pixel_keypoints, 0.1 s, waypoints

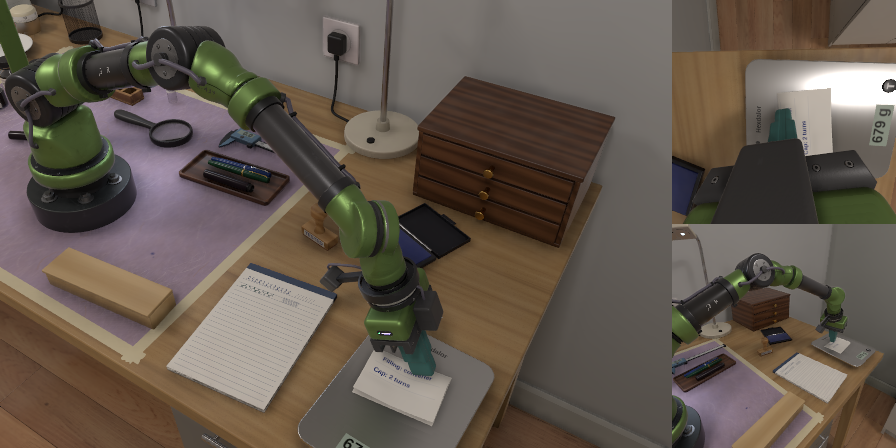R 108 176 774, 34 78 52, -37 62 -69, 0. Camera 683, 0 -74 -67

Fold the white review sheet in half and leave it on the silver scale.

R554565476588648496574702460
